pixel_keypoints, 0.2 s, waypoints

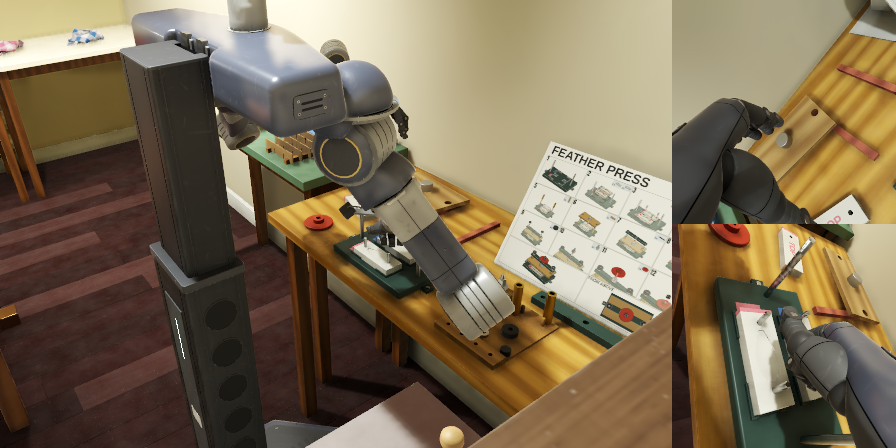R 117 74 1338, 3 86 51, 5 -51 86, 0, tips 54 100 77, 22 54 77, 5 53 81, -12 52 77, -29 48 69. L 117 -220 1488, 3 86 51, -97 15 -21, 96, tips 15 12 123, 21 -106 124, 4 -106 125, -13 -107 122, -28 -104 102. Base. Camera 807, -3 -86 -51

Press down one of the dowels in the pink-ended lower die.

R551480501550553500550545500t502500501i500500500m500500500r500500500l500500501 L545299499523373500566364499 B500500500
